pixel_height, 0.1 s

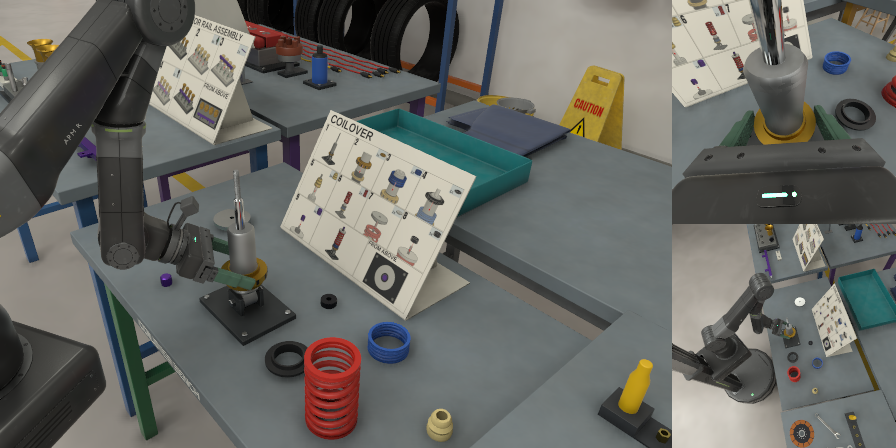R -158 621 848, 84 50 23, 26 0 -97, 85. Base. Camera 724, 1 52 85, 100 -2 0

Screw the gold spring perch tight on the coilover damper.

R243266104500532499485 B500500500
